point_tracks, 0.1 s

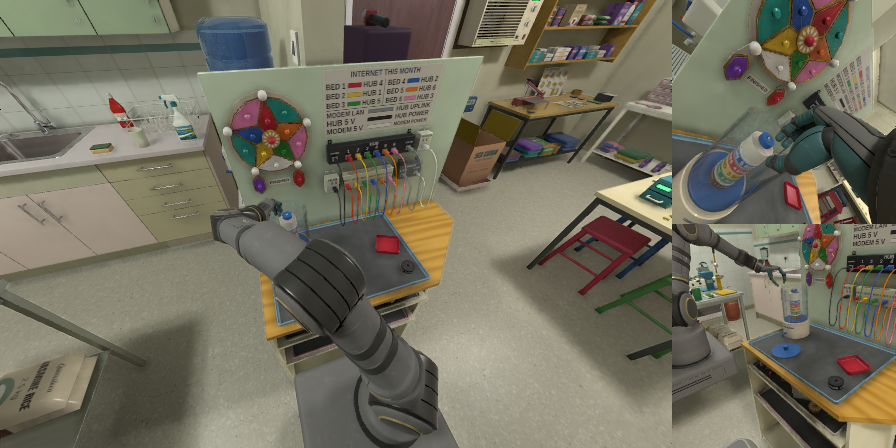R -191 -18 694, 12 40 91, 29 -89 36, 22, tips 13 22 105, 18 57 105, 4 57 105. Base. Head -18 44. Camera 765, 0 -72 -69
0: (256.4, 197.7, 0.585)
1: (270.7, 223.4, 0.686)
2: (276.0, 211.4, 0.701)
3: (0.013, 0.022, 0.105)
4: (0.018, 0.057, 0.105)
5: (0.004, 0.057, 0.105)
base: (0.000, 0.000, 0.000)
head: (-0.315, 0.768)

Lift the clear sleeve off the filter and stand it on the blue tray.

0: (258.4, 204.9, 0.601)
1: (272.2, 228.9, 0.702)
2: (277.3, 217.1, 0.717)
5: (0.004, 0.056, 0.105)
head: (-0.313, 0.768)
